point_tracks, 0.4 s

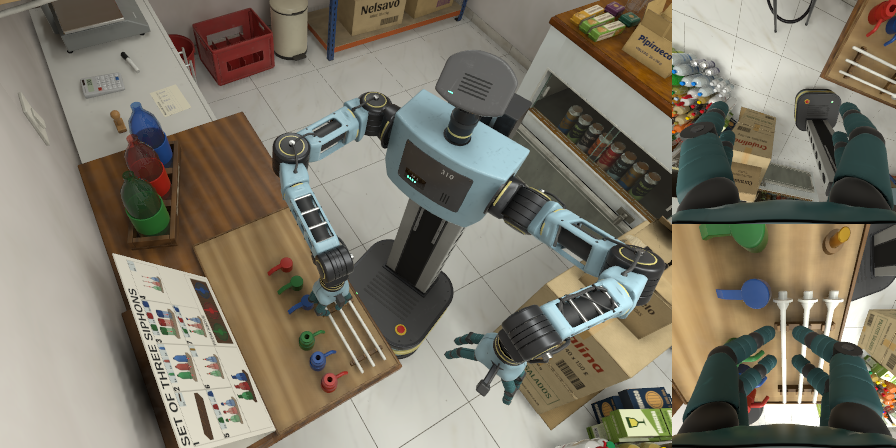R -18 206 1152, -6 54 84, 87 -38 31, 17, tips 19 -17 131, 19 16 131, -19 17 131, -19 -16 131. L 291 288 880, -7 54 84, -76 -57 30, 112, tips 19 66 131, 19 -66 131, -19 -66 131, -19 66 131. Base. Camera 1165, 7 -54 -84
0: (330.8, 282.5, 1.052)
1: (321.9, 305.5, 1.146)
2: (334.3, 299.2, 1.158)
3: (0.019, -0.017, 0.131)
4: (0.019, 0.016, 0.131)
5: (-0.019, 0.017, 0.131)
6: (-0.019, -0.016, 0.131)
10: (505.3, 350.5, 0.779)
11: (453.7, 346.6, 0.900)
12: (511.1, 391.0, 0.860)
13: (0.019, 0.066, 0.131)
14: (0.019, -0.066, 0.131)
15: (-0.019, -0.066, 0.131)
16: (-0.019, 0.066, 0.131)
base: (0.000, 0.000, 0.000)

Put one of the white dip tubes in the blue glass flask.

0: (330.0, 285.7, 1.066)
1: (321.3, 308.0, 1.161)
2: (333.6, 301.8, 1.173)
4: (0.019, 0.017, 0.131)
6: (-0.019, -0.017, 0.131)
